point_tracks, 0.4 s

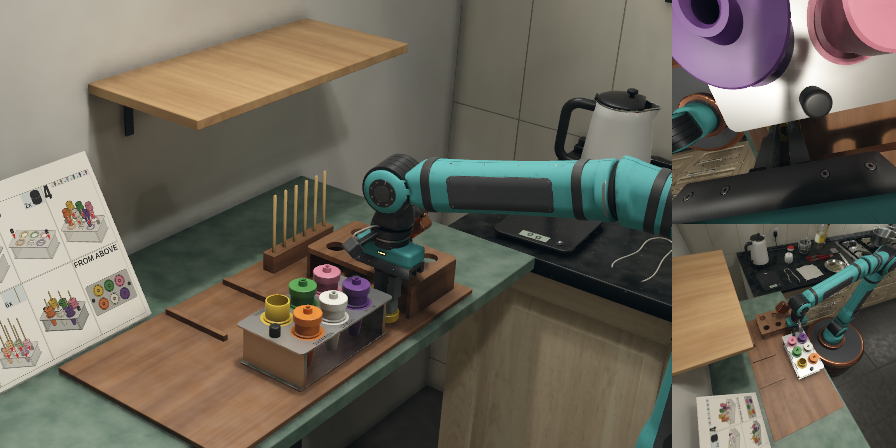R 86 136 1919, -4 90 44, -79 -29 54, 13. Camera 1885, 4 -90 -43
0: (389.6, 239.9, 1.867)
1: (393.3, 305.6, 1.910)
2: (377.6, 299.3, 1.928)

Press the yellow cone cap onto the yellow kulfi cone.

0: (415.3, 233.4, 1.807)
1: (416.8, 300.8, 1.852)
2: (403.6, 295.5, 1.867)
